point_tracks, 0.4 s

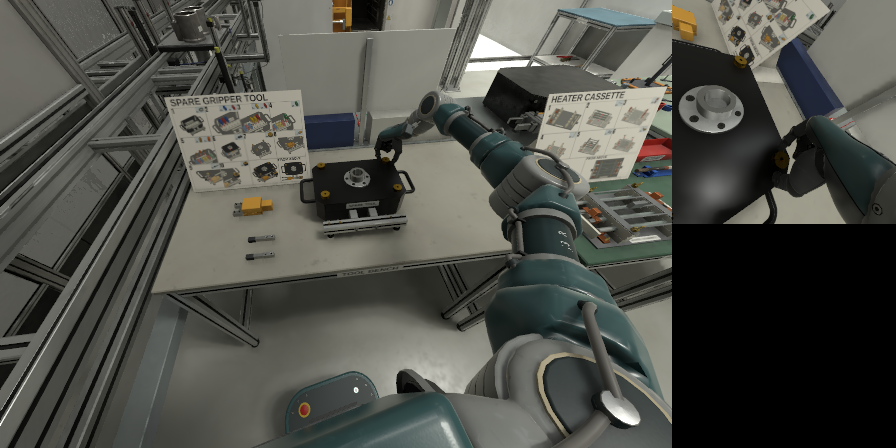R 168 -220 760, -1 62 78, -74 -53 41, 18, tips 10 22 124, 20 67 126, 6 44 73, -10 41 65, -21 40 59. Base. Head -17 52. Camera 1422, 0 -61 -79
0: (392.2, 124.1, 0.666)
1: (389.3, 160.6, 0.753)
2: (380.0, 156.0, 0.768)
3: (0.010, 0.022, 0.124)
4: (0.020, 0.067, 0.126)
5: (0.006, 0.044, 0.073)
6: (-0.010, 0.041, 0.065)
7: (-0.021, 0.040, 0.059)
base: (0.000, 0.000, 0.000)
head: (-0.295, 0.908)

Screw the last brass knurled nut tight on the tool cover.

0: (392.1, 124.0, 0.666)
1: (387.0, 159.5, 0.756)
2: (382.1, 157.0, 0.765)
3: (0.003, 0.037, 0.124)
4: (0.028, 0.053, 0.124)
base: (0.000, 0.000, 0.001)
